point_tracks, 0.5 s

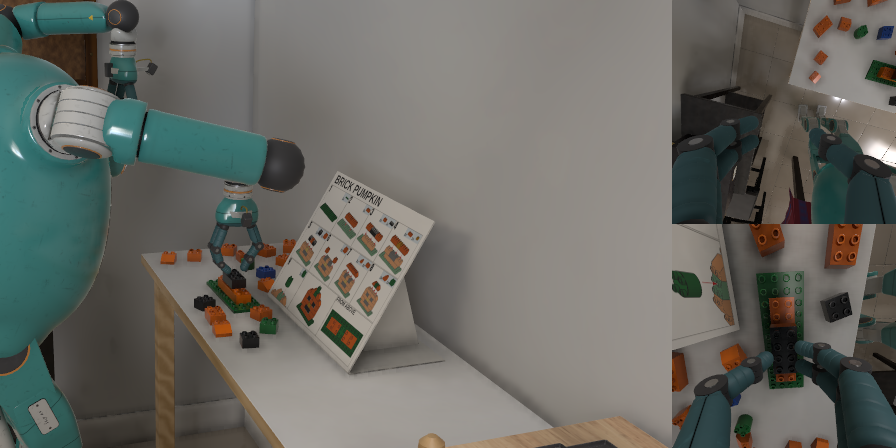R -211 85 1993, -7 96 26, -91 5 -41, 23, tips 0 -20 145, 12 20 146, -12 20 147. L -485 -236 2186, -5 96 27, 57 24 -78, 55, tips 0 37 146, 12 -36 147, -12 -36 147. Base. Camera 681, 4 -96 -26
0: (236.4, 208.2, 1.962)
1: (243.9, 263.2, 2.002)
2: (224.3, 264.5, 1.984)
3: (0.000, -0.020, 0.145)
4: (0.012, 0.020, 0.146)
5: (-0.012, 0.020, 0.147)
10: (122.2, 67.1, 2.154)
11: (129.7, 122.5, 2.156)
12: (116.5, 117.2, 2.215)
13: (0.000, 0.037, 0.146)
14: (0.012, -0.036, 0.147)
15: (-0.012, -0.036, 0.147)
base: (0.000, 0.000, 0.000)

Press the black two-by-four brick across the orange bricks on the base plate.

0: (239.0, 219.6, 1.971)
1: (238.8, 274.9, 2.003)
2: (229.6, 275.1, 1.995)
3: (0.000, -0.014, 0.143)
4: (0.012, 0.015, 0.146)
5: (-0.012, 0.014, 0.145)
10: (122.2, 67.0, 2.154)
11: (129.6, 122.4, 2.156)
12: (116.4, 117.2, 2.215)
